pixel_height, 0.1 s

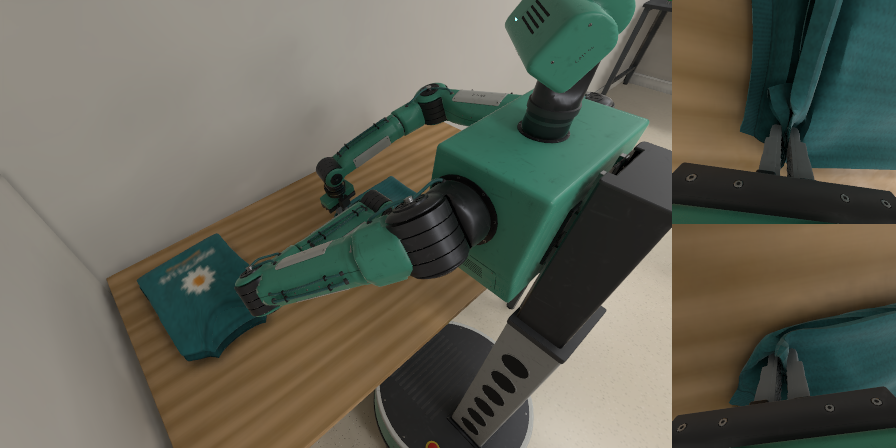R -18 862 885, 15 98 12, 76 -19 62, 8. L 104 860 724, 14 98 12, 77 -18 61, 7. Base. Camera 884, -4 72 70, 100 5 0

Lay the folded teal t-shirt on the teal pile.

R344208042499500501497 L384241043499500501497 B500500500
